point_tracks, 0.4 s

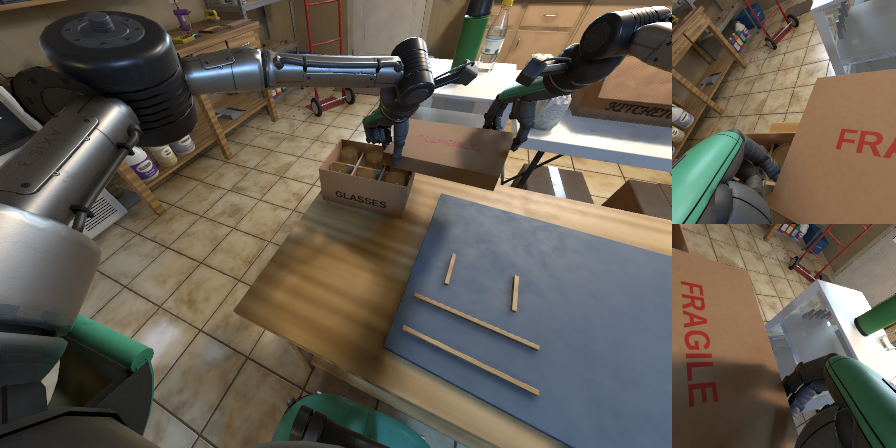R 361 -189 527, 16 65 75, -24 -71 67, 43, tips 13 12 124, 23 79 125, 7 61 125, -10 43 56, -22 42 51. L 125 -160 553, 15 65 74, 24 71 -67, 22, tips 14 -22 124, 14 -72 125, 6 -45 63, -10 -43 56, -22 -42 51. Base. Head 20 40. Camera 474, -6 -65 -76
0: (524.6, 75.5, 0.438)
1: (511.8, 143.4, 0.506)
2: (491.4, 129.7, 0.549)
3: (0.013, 0.012, 0.124)
4: (0.023, 0.079, 0.125)
5: (0.007, 0.061, 0.125)
6: (-0.010, 0.043, 0.056)
7: (-0.022, 0.042, 0.051)
10: (391.0, 98.1, 0.464)
11: (393.7, 157.4, 0.539)
12: (386.5, 148.0, 0.567)
13: (0.014, -0.022, 0.124)
14: (0.014, -0.072, 0.125)
15: (0.006, -0.045, 0.063)
16: (-0.010, -0.043, 0.056)
17: (-0.022, -0.042, 0.051)
base: (0.000, 0.000, 0.000)
head: (0.348, 0.698)

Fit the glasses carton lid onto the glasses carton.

0: (523.9, 75.4, 0.437)
1: (508.5, 141.8, 0.510)
2: (492.8, 131.2, 0.543)
3: (0.015, 0.023, 0.123)
4: (0.023, 0.074, 0.124)
5: (0.007, 0.058, 0.124)
7: (-0.021, 0.041, 0.051)
10: (392.4, 97.8, 0.461)
11: (393.7, 155.6, 0.541)
12: (389.0, 149.4, 0.560)
13: (0.018, -0.032, 0.123)
14: (0.016, -0.061, 0.123)
17: (-0.021, -0.041, 0.051)
base: (-0.006, 0.056, 0.151)
